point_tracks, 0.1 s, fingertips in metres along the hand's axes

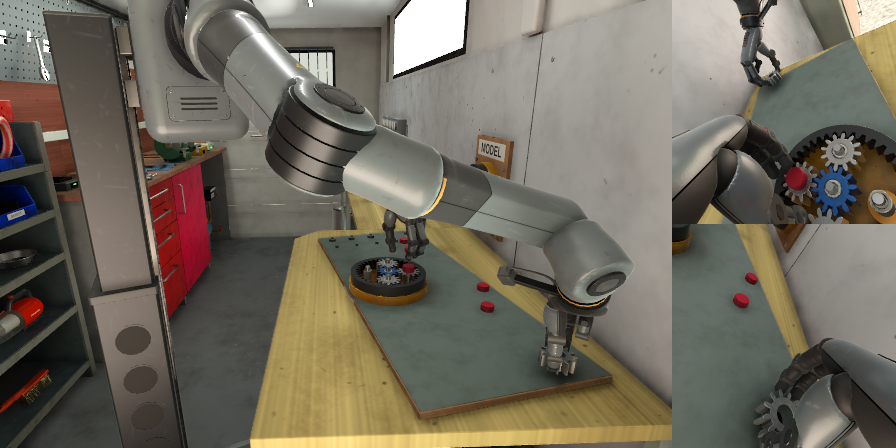R 347 201 625, 1 96 29, 54 -25 81, 41, tips 17 17 124, 26 73 124, 6 75 125, -13 42 57. L 152 60 914, 1 96 29, -63 -22 75, 40, tips 17 -19 123, 26 -75 125, 6 -75 124, -13 -41 66. Base. Camera 1278, -2 -96 -29
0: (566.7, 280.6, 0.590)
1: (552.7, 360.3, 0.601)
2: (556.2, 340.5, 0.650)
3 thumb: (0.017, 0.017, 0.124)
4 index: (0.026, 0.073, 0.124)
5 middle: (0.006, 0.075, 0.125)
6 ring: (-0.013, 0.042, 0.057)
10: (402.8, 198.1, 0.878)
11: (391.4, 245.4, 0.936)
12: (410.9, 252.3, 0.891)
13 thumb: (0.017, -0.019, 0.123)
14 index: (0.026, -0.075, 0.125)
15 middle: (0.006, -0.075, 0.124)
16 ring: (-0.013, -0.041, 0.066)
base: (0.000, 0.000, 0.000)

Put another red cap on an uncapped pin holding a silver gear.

0: (557.0, 259.4, 0.595)
1: (543.9, 336.5, 0.611)
2: (546.8, 322.9, 0.648)
3 thumb: (0.018, 0.031, 0.121)
4 index: (0.026, 0.067, 0.123)
5 middle: (0.006, 0.068, 0.123)
6 ring: (-0.014, 0.043, 0.057)
10: (403.8, 192.6, 0.910)
11: (391.8, 238.6, 0.967)
12: (412.7, 245.1, 0.922)
13 thumb: (0.017, -0.017, 0.123)
14 index: (0.027, -0.077, 0.125)
15 middle: (0.006, -0.077, 0.124)
